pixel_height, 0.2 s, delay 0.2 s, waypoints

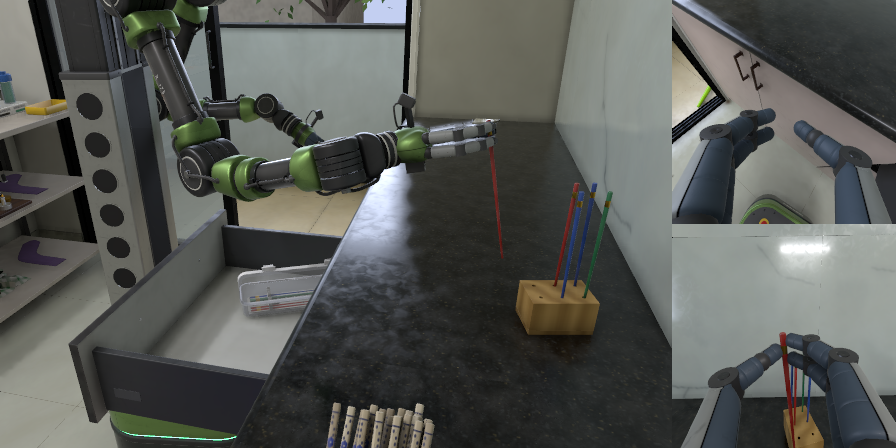R 233 221 817, 95 -21 -24, -26 -8 -96, 2, tips 0 -10 145, 12 10 146, -12 10 146. L -12 480 1533, 72 64 27, 35 0 -94, 20, tips 0 20 145, 12 -18 147, -12 -18 147. Base. Camera 727, 0 42 91, 100 1 0

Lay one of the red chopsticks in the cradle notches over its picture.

R412132480511473488498t500507497i500494497m500494497 L333155247500500500499t500500500i500500500m500500500 B500499500
